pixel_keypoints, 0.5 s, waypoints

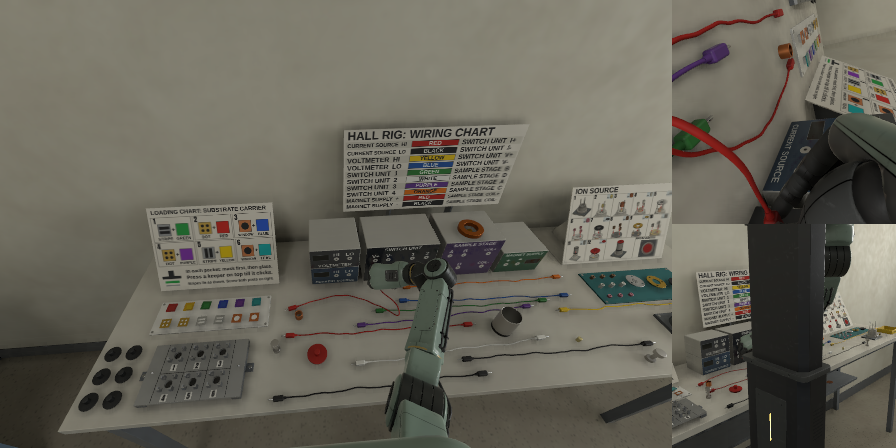R 143 193 959, -8 14 99, -100 3 -8, 0, tips 17 43 149, 21 70 151, 8 55 75, -13 51 68. Base. Head 86 42. Camera 841, 0 -74 -67

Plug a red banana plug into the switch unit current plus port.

R548583502t502510497i502490497m500500501r500499500 B500500500
